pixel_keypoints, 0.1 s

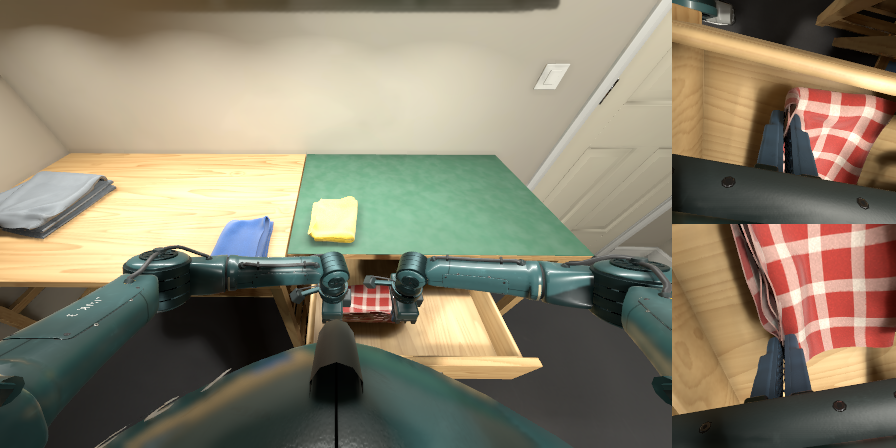R 163 251 623, 0 74 67, 2 -67 74, 4. L -9 252 623, -1 74 67, 1 -67 74, 4. Base. Head 0 45. Camera 1315, 0 -71 -71

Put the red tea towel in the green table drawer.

R567605498559644502557636493 L496606498496637492495645502 E500500
